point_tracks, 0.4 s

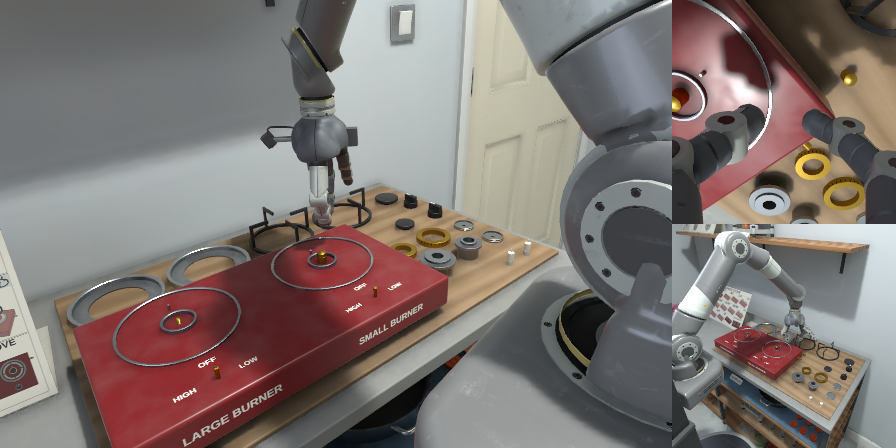R -18 -27 830, 7 90 43, 11 -44 89, 28, tips 0 -27 176, 30 124 157, 0 24 178, -30 124 157. Base. Camera 1289, -6 -90 -43
0: (319.9, 145.7, 0.778)
1: (323.4, 214.0, 0.809)
2: (326.9, 203.5, 0.851)
3: (0.000, -0.027, 0.176)
4: (0.030, 0.124, 0.157)
5: (0.000, 0.024, 0.178)
6: (-0.030, 0.124, 0.157)
base: (0.000, 0.000, 0.000)

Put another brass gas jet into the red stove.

0: (322.0, 142.4, 0.801)
1: (332.2, 208.0, 0.833)
2: (321.3, 199.7, 0.872)
4: (0.030, 0.124, 0.158)
6: (-0.030, 0.124, 0.158)
